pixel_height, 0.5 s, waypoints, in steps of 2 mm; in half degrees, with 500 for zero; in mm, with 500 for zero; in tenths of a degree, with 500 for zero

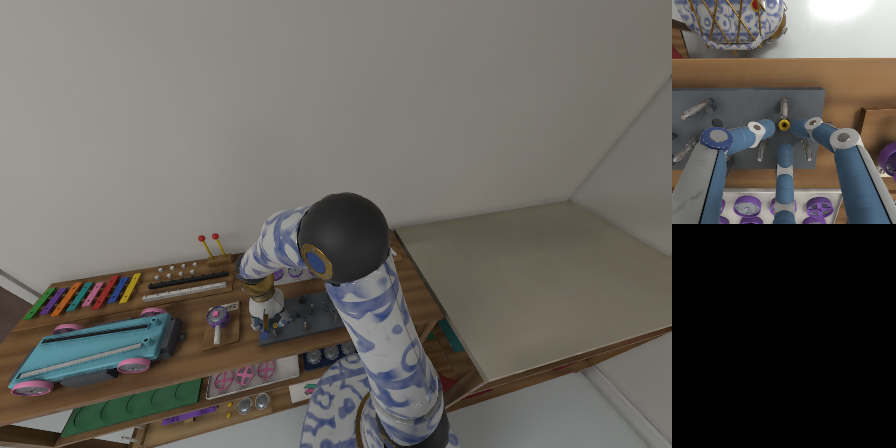R -182 647 305, 0 100 -1, -95 0 30, 21, tips 0 -20 146, 16 8 147, -16 10 146. Base. Camera 1485, 0 66 75, 100 0 0

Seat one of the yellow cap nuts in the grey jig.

R272317424500500500501t500500500i501501500m499500500 B500500500
